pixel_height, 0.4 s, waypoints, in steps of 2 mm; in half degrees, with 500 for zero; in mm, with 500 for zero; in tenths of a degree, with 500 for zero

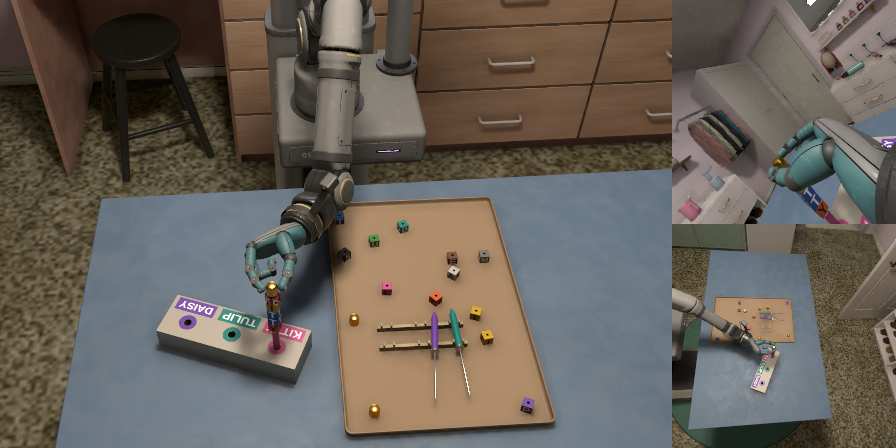R -85 831 700, 15 3 -99, -99 -1 -15, 7, tips 12 27 104, 13 55 105, 5 37 54. Base. Camera 1852, 0 71 70, 100 0 0

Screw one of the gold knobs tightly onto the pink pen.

R269286507503411500502t500498500i500500501m500500502 B500500500
